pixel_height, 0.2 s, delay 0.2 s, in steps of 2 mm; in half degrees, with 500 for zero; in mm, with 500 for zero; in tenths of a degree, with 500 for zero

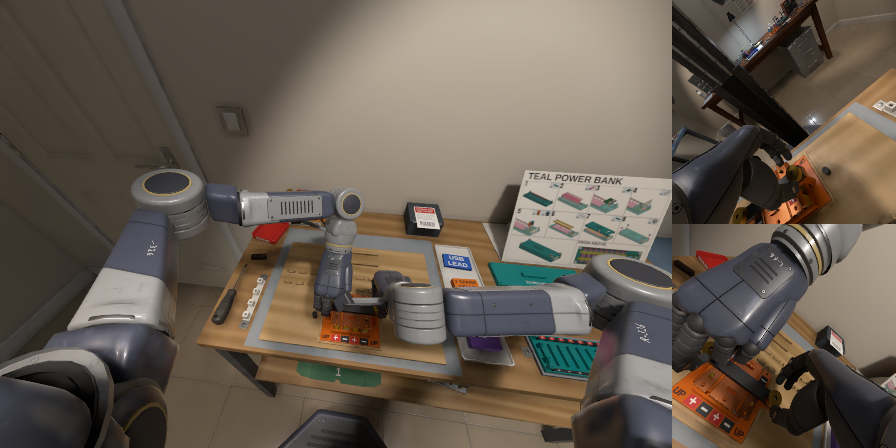R 103 503 250, 0 100 -1, 6 1 100, 28, tips 15 25 124, 24 68 125, 7 68 125, -10 42 59, -22 40 54. L -22 502 264, 0 100 0, 21 0 98, 28, tips 16 -25 125, 24 -68 125, 6 -68 125, -10 -42 60, -21 -40 55. Base. Camera 1464, 0 69 72, 100 0 0

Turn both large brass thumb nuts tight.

R379304481500416501501t500500500i499501500m500500500r500499506l501499505 L326298480500418499501t500500500i499499500m500499500r500502504l500500503 B500500500
